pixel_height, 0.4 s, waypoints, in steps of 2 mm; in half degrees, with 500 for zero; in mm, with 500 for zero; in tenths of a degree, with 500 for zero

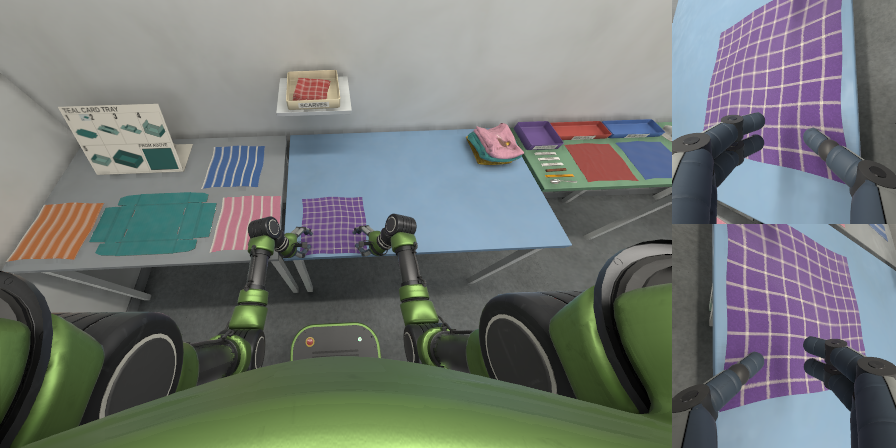R 88 862 397, -53 71 47, -2 -57 82, 36, tips 0 -27 146, 12 26 147, -12 26 147. L -112 861 392, 50 71 50, 2 57 -82, 36, tips 0 27 146, 12 -26 147, -12 -26 147. Base. Camera 1673, 0 88 48, 100 0 0

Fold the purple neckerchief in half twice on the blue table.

R360245408504500500510t500494500i500506500m500507500 L304247408503500500510t500506500i500494500m500493500 B500500500
